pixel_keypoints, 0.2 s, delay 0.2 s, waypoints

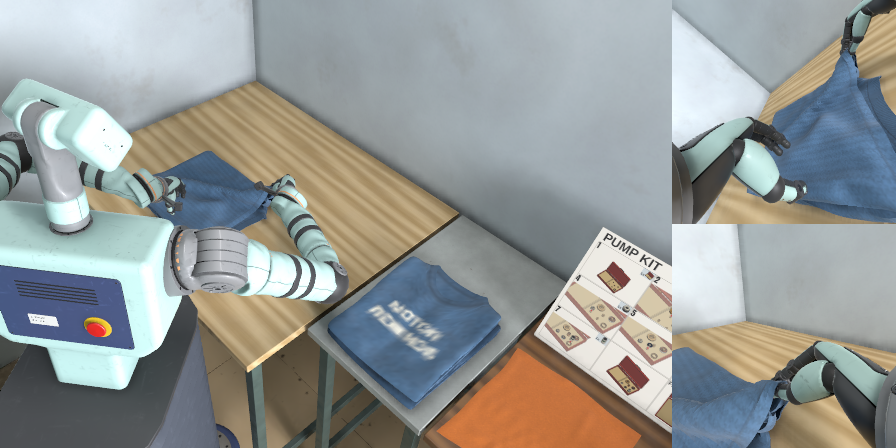R -176 -97 1692, -59 15 80, 53 -67 51, 0, tips 12 34 105, 19 41 105, 3 41 106. L -415 -55 1584, -1 58 81, -18 80 -57, 46, tips 11 -10 103, 19 -68 106, 2 -68 106. Base. Camera 1174, 5 -72 -69

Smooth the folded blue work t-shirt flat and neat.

R456421498432444497435436498t503524490i497485493m501491495 L338430493345488495350462492t500499501i500500500m500500500 B499499500
